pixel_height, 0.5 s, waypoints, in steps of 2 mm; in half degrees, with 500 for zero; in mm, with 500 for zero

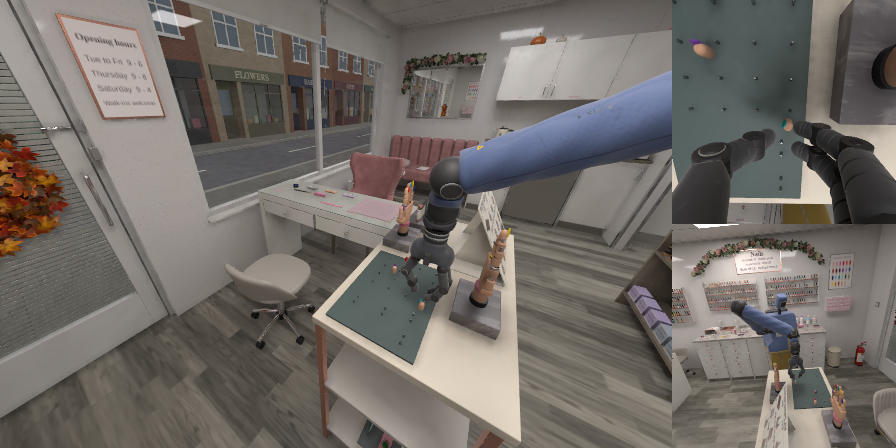R 257 487 497, 0 100 0, 80 0 -60, 21, tips 0 -22 177, 15 21 178, -15 21 178. Camera 1412, 0 47 88, 100 0 0

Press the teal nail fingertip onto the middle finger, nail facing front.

R421290459500500500501t500500500i500500500m500501500
